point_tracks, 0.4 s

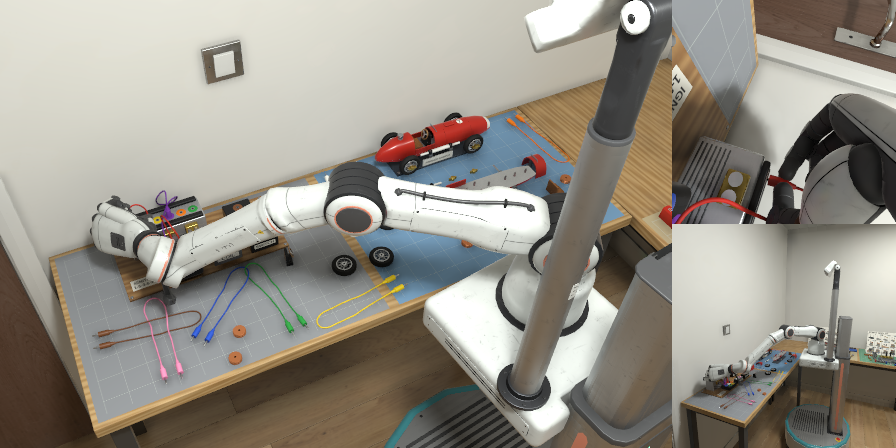R -462 -15 1622, -3 -41 91, -100 -3 -4, 0, tips 24 53 155, 26 78 157, 9 63 90, -14 61 80, -31 59 73. Base. Camera 1269, -1 -69 -73
0: (116.4, 239.1, 1.513)
1: (134.1, 216.4, 1.623)
2: (125.2, 216.2, 1.622)
3: (0.024, 0.053, 0.155)
4: (0.026, 0.078, 0.157)
5: (0.009, 0.063, 0.090)
6: (-0.014, 0.061, 0.080)
7: (-0.031, 0.059, 0.073)
base: (0.000, 0.000, 0.000)

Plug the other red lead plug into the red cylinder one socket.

0: (117.2, 240.3, 1.516)
1: (134.9, 217.6, 1.626)
2: (125.9, 217.3, 1.625)
3: (0.028, 0.078, 0.141)
4: (0.031, 0.055, 0.142)
5: (0.009, 0.064, 0.090)
7: (-0.031, 0.059, 0.072)
